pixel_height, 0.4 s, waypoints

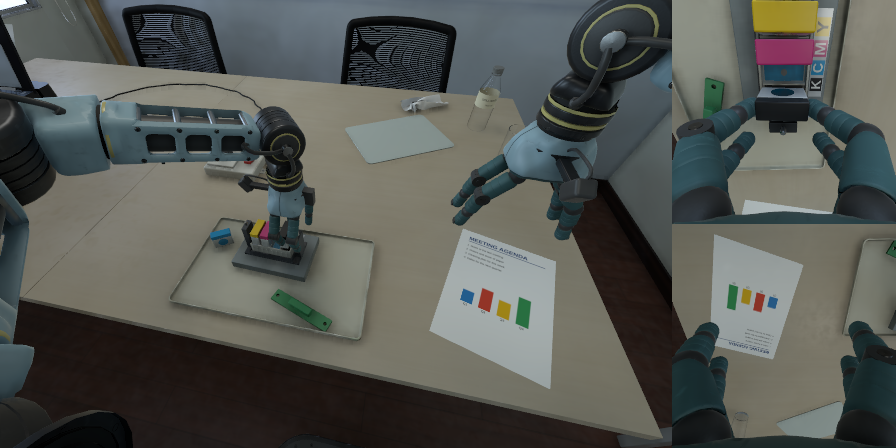R 241 292 278, 0 100 0, -98 0 20, 112, tips 19 -66 131, 19 66 131, -19 66 131, -19 -66 131. L -86 454 385, 0 100 0, 24 0 97, 37, tips 18 25 131, 19 -28 131, -19 -37 131, -19 37 131. Base. Camera 554, 0 75 67, 100 0 0

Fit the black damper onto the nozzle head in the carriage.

R508214261 L294233090500499500485t500468486i500550469m500500500r500500500 B500500500
